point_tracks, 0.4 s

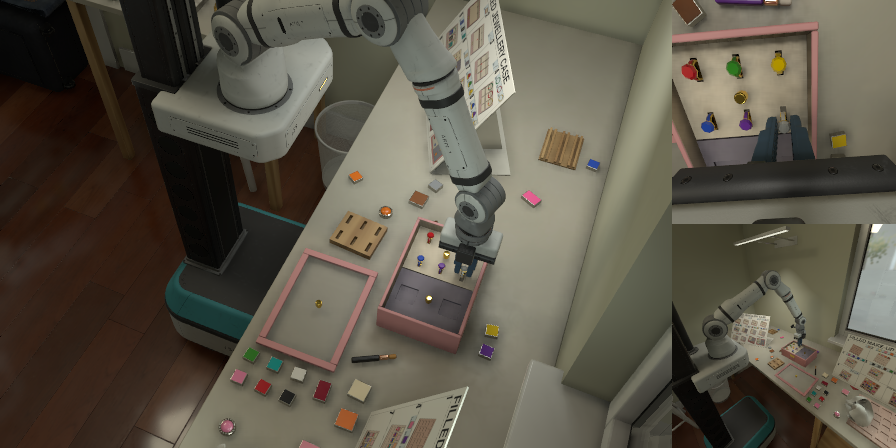R 260 90 1428, 2 61 80, 92 29 -25, 14. Base. Camera 1279, 0 -60 -80
0: (471.3, 232.1, 1.333)
1: (455.3, 264.7, 1.433)
2: (471.5, 269.9, 1.424)
base: (0.000, 0.000, 0.000)

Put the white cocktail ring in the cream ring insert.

0: (469.9, 234.6, 1.339)
1: (456.6, 267.6, 1.438)
2: (469.0, 271.5, 1.431)
